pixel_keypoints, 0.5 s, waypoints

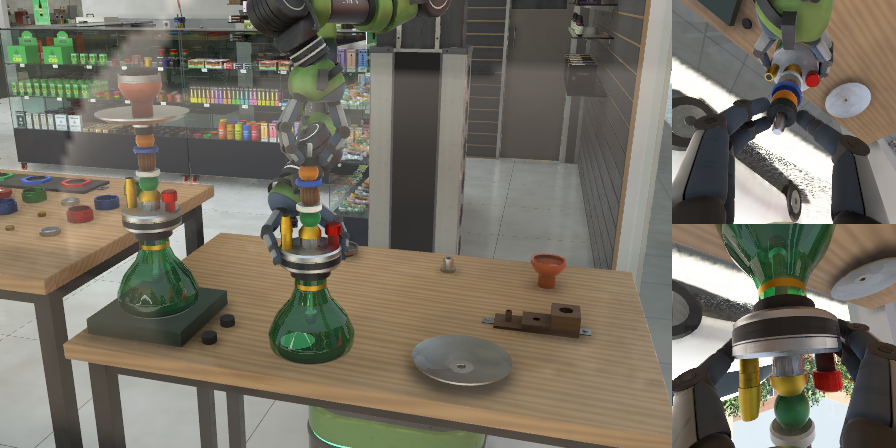R -45 48 1150, 25 82 -52, 95 -10 30, 94, tips 0 -54 145, 12 58 146, -12 57 146. L -40 -109 1097, -8 99 11, 96 5 28, 26, tips 0 21 146, 12 -24 147, -12 -21 146. Base. Camera 1277, 0 -95 -31

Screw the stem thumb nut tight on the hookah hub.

R456455500444545502500535498t500536497i500469499m500471499 L490285486482401487467395510t500487495i500510497m500510497 B500500500
